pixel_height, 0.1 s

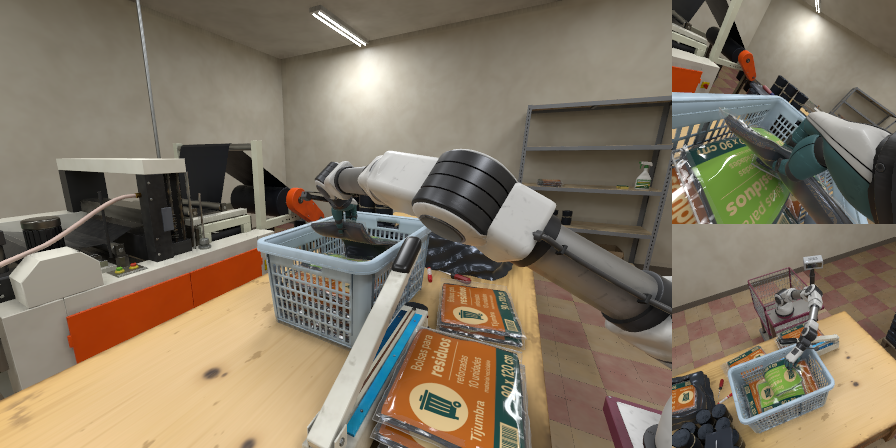R 21 230 902, 7 96 28, 24 -29 93, 0, tips 21 43 124, 22 58 128, 4 50 124, -12 49 119. Camera 514, 0 23 97, 100 1 0

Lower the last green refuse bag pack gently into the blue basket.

R339242244487500503500t500539477i496466484m501491495r500501500
